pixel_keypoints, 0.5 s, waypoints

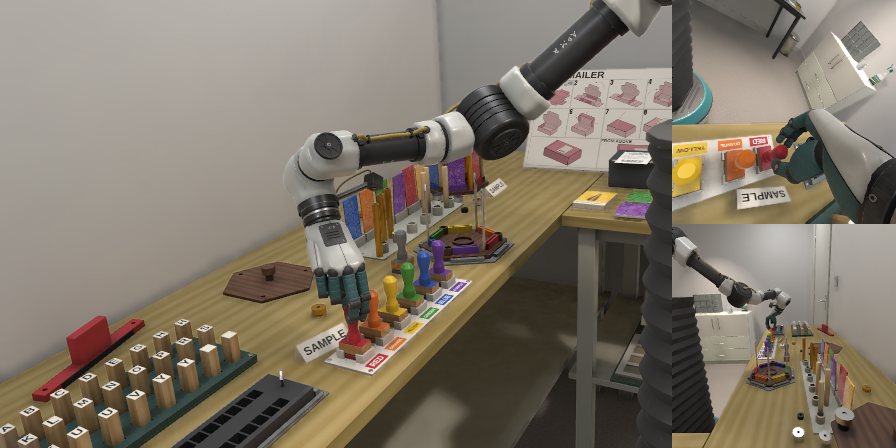R 24 131 1055, 10 94 32, 31 27 -91, 25, tips 15 27 125, 24 67 126, 6 67 126, -10 40 66, -22 39 59. Base. Camera 546, -10 -94 -32

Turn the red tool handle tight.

R507518499515621491514631510t501508498i500491500m500493498r500500499l500500499 B500500500
